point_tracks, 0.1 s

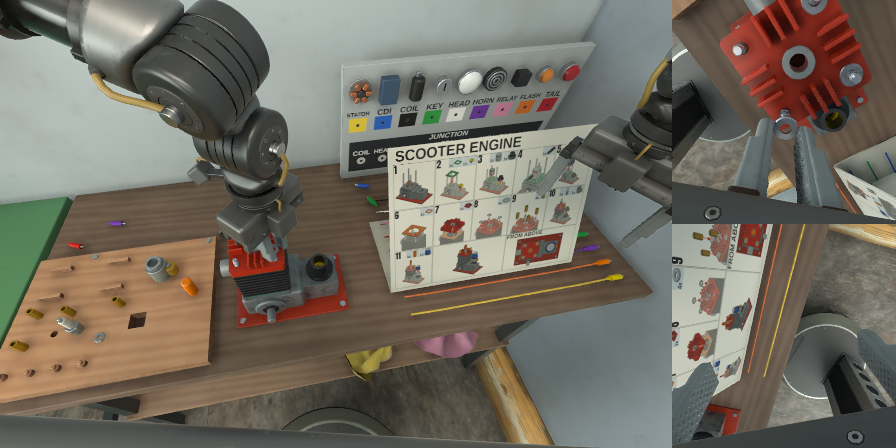R 358 -19 445, 0 61 79, 62 62 -48, 110. L -97 37 489, 0 61 79, 57 -65 50, 18. Base. Camera 607, 0 -61 -79
0: (652.3, 141.2, 0.350)
1: (542.3, 184.4, 0.477)
2: (633.9, 239.2, 0.414)
10: (258.4, 194.4, 0.394)
11: (281.4, 238.3, 0.498)
12: (265.3, 254.9, 0.479)
base: (0.000, 0.000, 0.000)

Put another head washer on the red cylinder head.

0: (652.4, 141.3, 0.350)
1: (542.2, 184.4, 0.476)
2: (633.8, 239.3, 0.414)
10: (258.7, 197.6, 0.399)
11: (280.6, 241.2, 0.502)
12: (266.3, 256.0, 0.485)
